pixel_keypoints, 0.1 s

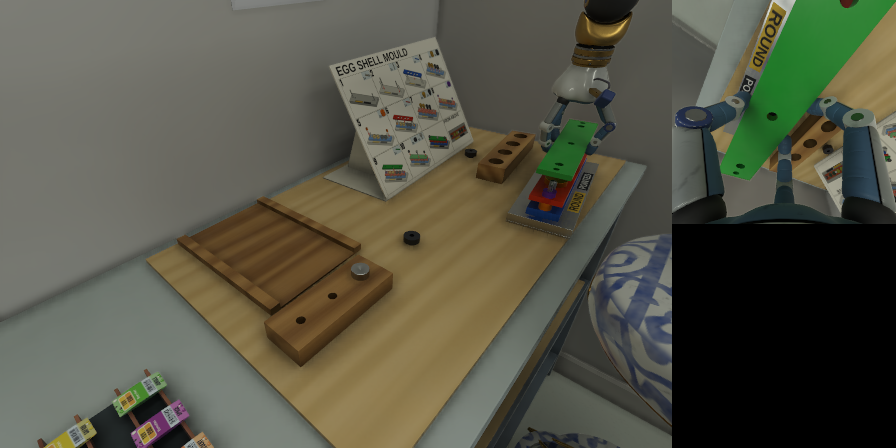R 453 -163 753, 4 81 59, -80 -33 50, 63, tips 0 -48 147, 30 19 146, -30 19 146. Base. Camera 425, -5 -83 -55

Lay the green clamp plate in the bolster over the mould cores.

R744290506742387510705376499t500522496i498486497m502487497 B500500500
